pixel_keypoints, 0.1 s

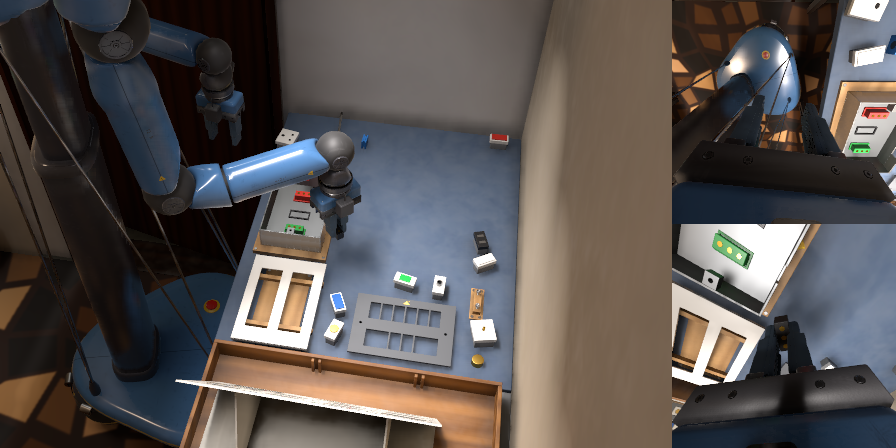R 0 7 1719, 1 66 75, 85 -40 34, 15. L -256 -204 1864, 0 66 75, 94 26 -23, 48. Base. Camera 2214, 0 -66 -75

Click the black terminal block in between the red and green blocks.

R487425507484487507491480506 L383306500 B500500500
